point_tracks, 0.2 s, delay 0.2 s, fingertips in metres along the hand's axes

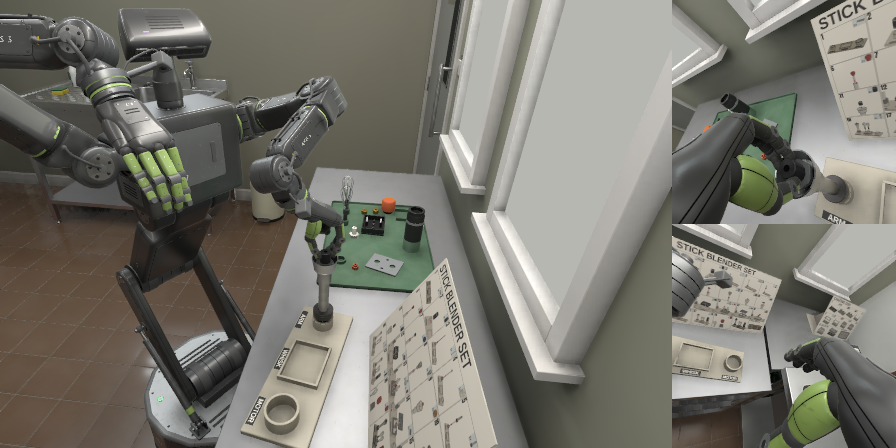R -274 -56 623, -3 86 51, 78 35 -53, 96, tips 15 -12 123, 21 106 124, 4 106 125, -13 107 122, -28 104 102. L -26 61 863, -4 86 51, -89 21 -41, 16, tips 17 -33 123, 23 -65 125, 6 -62 124, -10 -41 58, -22 -41 52. Base. Camera 721, 3 -86 -51
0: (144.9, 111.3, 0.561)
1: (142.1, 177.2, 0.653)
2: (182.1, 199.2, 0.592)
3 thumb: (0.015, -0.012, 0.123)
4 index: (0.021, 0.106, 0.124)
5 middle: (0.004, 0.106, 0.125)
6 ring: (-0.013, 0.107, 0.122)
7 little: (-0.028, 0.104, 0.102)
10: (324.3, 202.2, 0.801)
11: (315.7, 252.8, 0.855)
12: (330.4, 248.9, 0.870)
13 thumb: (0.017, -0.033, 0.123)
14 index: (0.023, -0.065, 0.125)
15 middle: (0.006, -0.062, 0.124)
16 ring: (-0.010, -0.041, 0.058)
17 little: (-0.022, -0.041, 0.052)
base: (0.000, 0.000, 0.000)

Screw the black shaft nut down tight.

0: (145.8, 111.2, 0.562)
1: (142.8, 177.0, 0.654)
2: (182.8, 199.0, 0.592)
10: (324.8, 203.9, 0.804)
11: (318.7, 251.2, 0.868)
12: (327.6, 253.1, 0.864)
13 thumb: (0.015, -0.045, 0.119)
14 index: (0.022, -0.058, 0.123)
15 middle: (0.006, -0.057, 0.123)
16 ring: (-0.011, -0.042, 0.056)
17 little: (-0.021, -0.041, 0.052)
